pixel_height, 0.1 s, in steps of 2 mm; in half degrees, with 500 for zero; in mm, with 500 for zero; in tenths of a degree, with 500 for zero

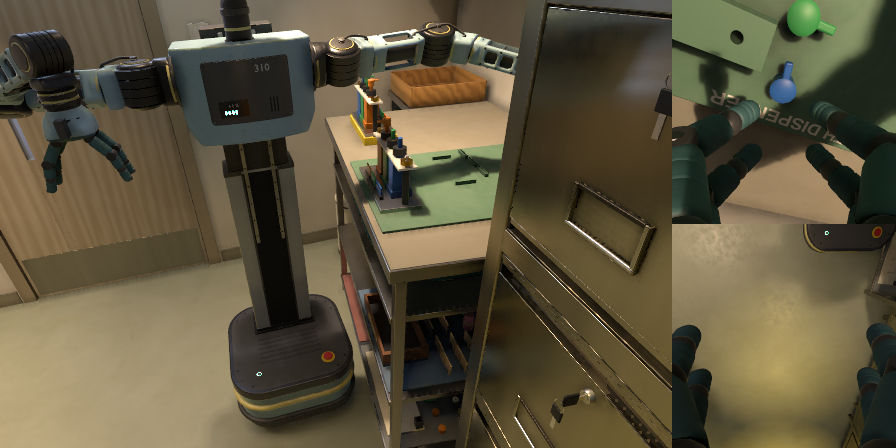R -487 309 723, 0 100 0, 97 0 26, 112, tips 19 -66 131, 19 66 131, -19 66 131, -19 -66 131. L 544 467 1090, 8 100 5, -50 -1 87, 33, tips 18 25 131, 19 -24 131, -19 -25 131, -19 25 131. Base. Camera 1402, -3 52 85, 100 6 0

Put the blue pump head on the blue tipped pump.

R090176547500500500500 L540156460500494499501t500500500i500500501m500499500r500500500 B500500500
